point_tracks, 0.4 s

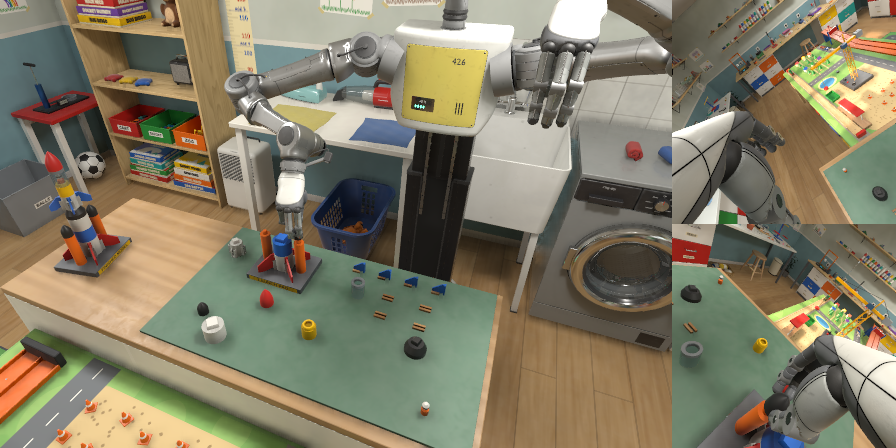R -100 15 1098, 1 81 59, -15 58 -80, 20, tips 16 32 134, 26 67 135, 7 68 135, -11 47 60. L 313 -186 640, 2 80 59, 39 -55 74, 104, tips 9 10 133, 25 -112 135, 7 -113 135, -11 -113 131. Base. Camera 830, -1 -81 -59
0: (293.2, 189.1, 1.028)
1: (298.2, 224.1, 1.114)
2: (294.8, 233.2, 1.082)
3: (0.016, 0.032, 0.134)
4: (0.026, 0.067, 0.135)
5: (0.007, 0.068, 0.135)
6: (-0.011, 0.047, 0.060)
10: (565.8, 13.7, 0.569)
11: (542.6, 87.7, 0.686)
12: (539.9, 115.3, 0.595)
13: (0.009, 0.010, 0.133)
14: (0.025, -0.112, 0.135)
15: (0.007, -0.113, 0.135)
16: (-0.011, -0.113, 0.131)
base: (0.000, 0.000, 0.000)

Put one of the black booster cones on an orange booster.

0: (293.3, 191.4, 1.033)
1: (298.1, 228.2, 1.112)
2: (296.0, 233.7, 1.092)
3: (0.016, 0.043, 0.131)
4: (0.025, 0.061, 0.133)
5: (0.007, 0.062, 0.133)
6: (-0.011, 0.046, 0.061)
10: (566.0, 14.1, 0.569)
11: (542.7, 88.1, 0.686)
12: (540.0, 115.8, 0.595)
